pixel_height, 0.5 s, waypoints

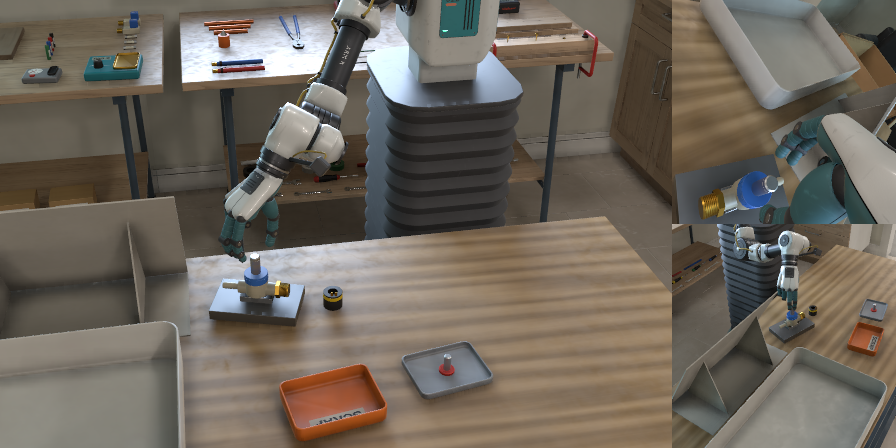R -147 809 1188, 0 100 0, -78 0 -63, 49, tips 15 15 125, 24 79 125, 6 79 125, -10 40 66, -21 39 59. Base. Camera 945, 0 54 84, 100 0 0

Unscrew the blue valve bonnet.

R255271081500500500500t500499500i500499500m500500500r500500500l501500499 B500501500
